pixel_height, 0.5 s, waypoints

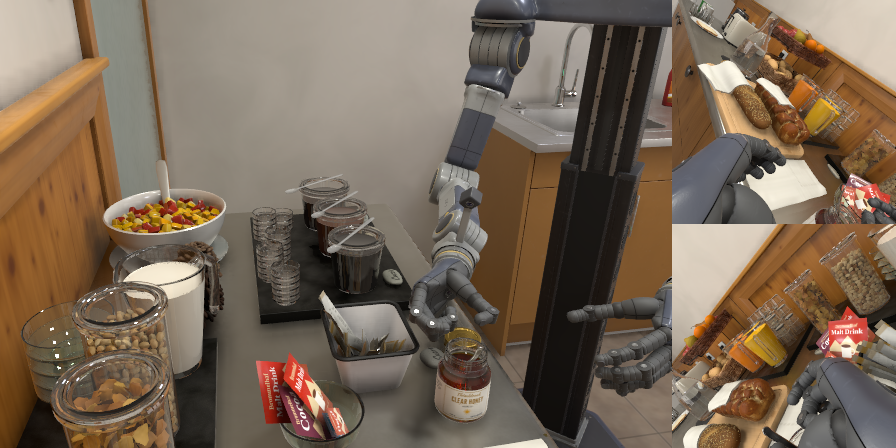R 167 417 605, 34 19 -92, -94 -3 -35, 24, tips 16 20 107, 16 74 108, 6 44 74, -10 41 65, -22 40 58. L 326 425 599, -97 26 5, 5 0 100, 88, tips 15 5 124, 21 -98 125, 4 -98 125, -13 -99 121, -28 -99 105. Camera 546, 0 41 91, 100 0 0

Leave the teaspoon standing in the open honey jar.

R459279180500500500512t498492505i499508505m500500501r500499501l501499501 L590337121500500500501t500500500i500500500m500499500r500500500l500500500
